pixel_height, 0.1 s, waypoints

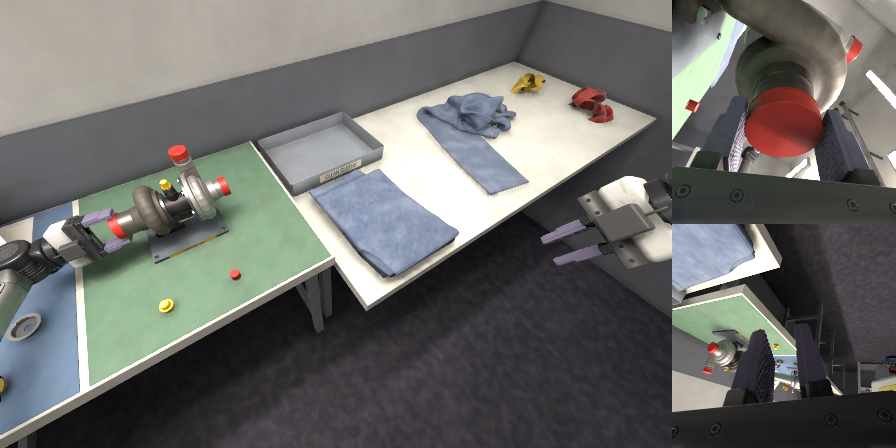R 316 315 205, -45 89 11, 26 25 -93, 21. L -496 484 368, 85 0 53, -18 -94 29, 58. Base. Head 0 52. Camera 597, 0 79 62, 100 0 0

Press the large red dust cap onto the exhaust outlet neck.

R562246281 L118226112500500501490 E501500
